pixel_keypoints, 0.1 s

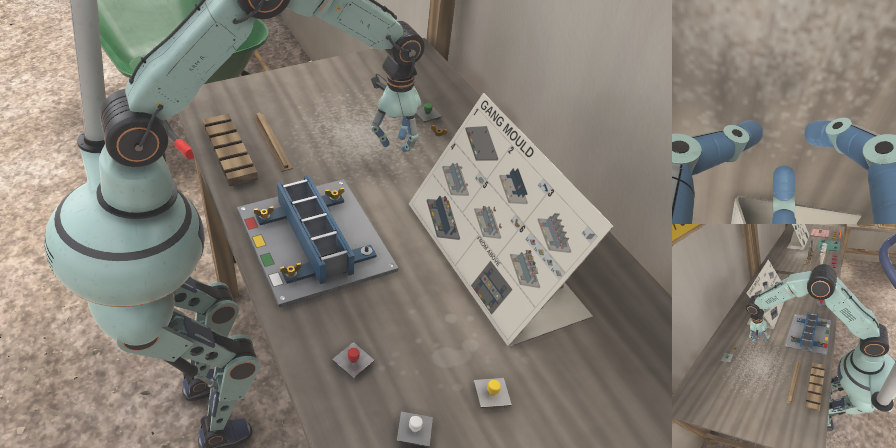R 146 -196 1630, 2 73 68, 100 -7 5, 37, tips 0 -27 147, 23 13 146, -23 13 147. Base. Camera 1076, 0 -71 -70

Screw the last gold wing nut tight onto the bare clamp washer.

R579293523562360522589356521t500500500i501500500m500500500 B500500500
